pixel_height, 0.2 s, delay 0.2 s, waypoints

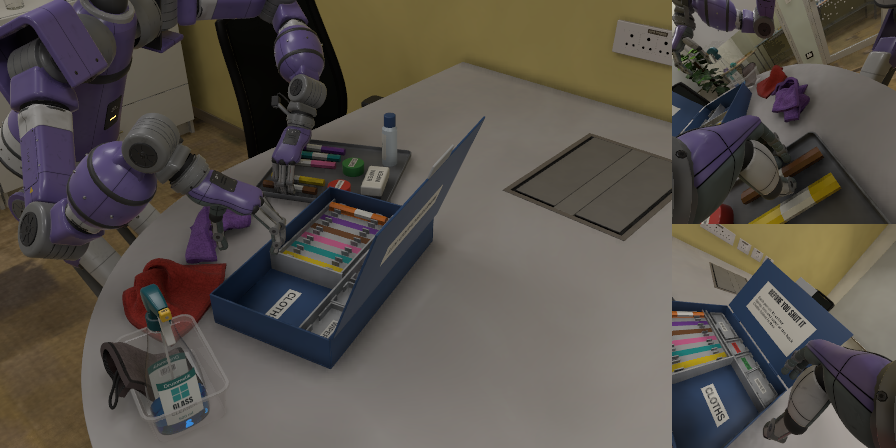R -168 634 899, 8 100 -1, 99 -8 -6, 72, tips 15 3 124, 21 90 126, 4 91 125, -13 91 121. L -156 827 1398, -6 100 -1, 35 3 94, 22, tips 15 -28 125, 21 -65 126, 4 -66 125, -13 -67 121. Base. Camera 847, -2 56 83, 100 4 0

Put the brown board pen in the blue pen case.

R249239213500501499499t500500500i500500500m500500500r500500500 L285183019500500500478t501497499i500506500m500509500r500509500 B500500500
